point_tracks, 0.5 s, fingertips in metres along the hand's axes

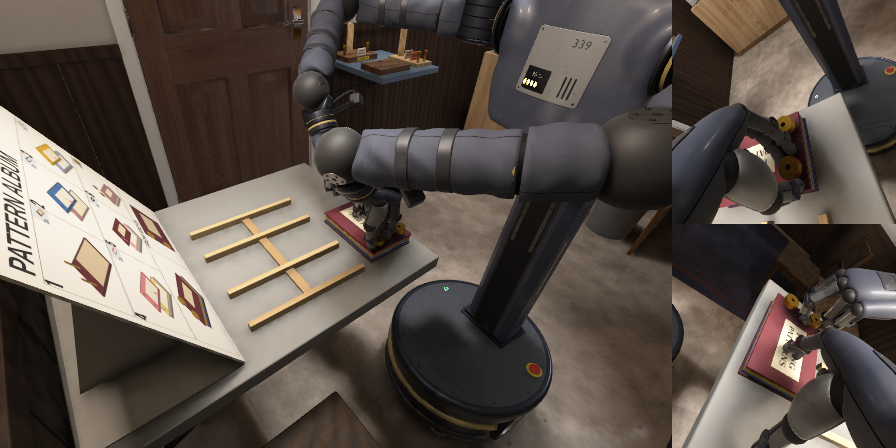R 14 -57 749, -3 82 57, 54 49 -68, 96, tips 15 -12 123, 24 106 124, 6 106 125, -10 41 66, -21 39 60. L 76 23 641, -4 79 61, -62 46 -64, 25, tips 16 -25 125, 24 -66 125, 6 -65 125, -10 -43 56, -22 -41 51. Base. Camera 451, 4 -79 -61
0: (344.4, 142.2, 0.680)
1: (327.3, 184.5, 0.788)
2: (357.9, 208.7, 0.709)
3 thumb: (0.015, -0.012, 0.123)
4 index: (0.024, 0.106, 0.124)
5 middle: (0.006, 0.106, 0.125)
6 ring: (-0.010, 0.041, 0.066)
7 little: (-0.021, 0.039, 0.060)
10: (385.3, 178.1, 0.567)
11: (370.2, 241.6, 0.626)
12: (383.7, 229.5, 0.655)
13 thumb: (0.016, -0.025, 0.125)
14 index: (0.024, -0.066, 0.125)
15 middle: (0.006, -0.065, 0.125)
16 ring: (-0.010, -0.043, 0.056)
17 little: (-0.022, -0.041, 0.051)
base: (0.000, 0.000, 0.000)

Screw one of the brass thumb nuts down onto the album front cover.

0: (344.8, 149.3, 0.685)
1: (327.1, 187.7, 0.796)
2: (357.1, 214.5, 0.721)
3 thumb: (0.015, -0.011, 0.124)
4 index: (0.024, 0.105, 0.125)
5 middle: (0.005, 0.103, 0.128)
7 little: (-0.021, 0.039, 0.059)
10: (384.6, 179.3, 0.566)
11: (383.0, 245.7, 0.620)
12: (370.2, 228.0, 0.658)
13 thumb: (0.015, -0.023, 0.125)
14 index: (0.024, -0.070, 0.125)
15 middle: (0.006, -0.070, 0.125)
16 ring: (-0.010, -0.041, 0.063)
17 little: (-0.021, -0.040, 0.057)
